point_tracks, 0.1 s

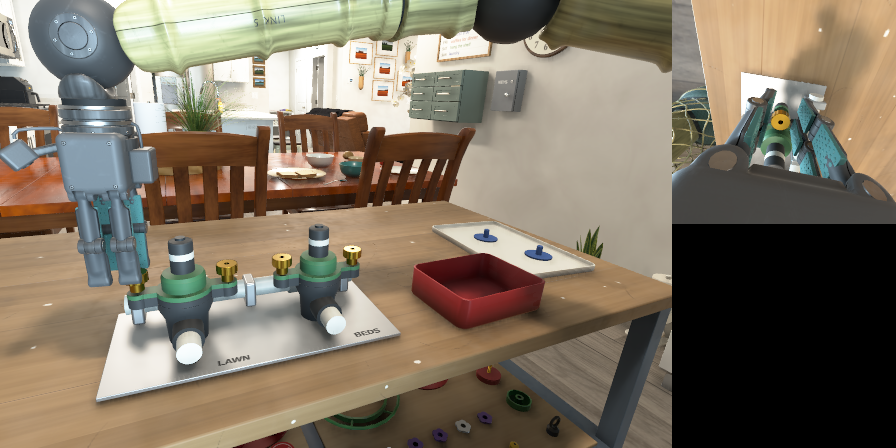R -250 43 435, -3 95 31, -24 -30 92, 31. Camera 1105, 4 -95 -31
0: (102.6, 156.1, 0.398)
1: (112.1, 269.9, 0.411)
2: (124.7, 252.3, 0.459)

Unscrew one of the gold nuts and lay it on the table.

0: (106.3, 155.5, 0.405)
1: (104.3, 267.3, 0.417)
2: (137.3, 250.7, 0.465)
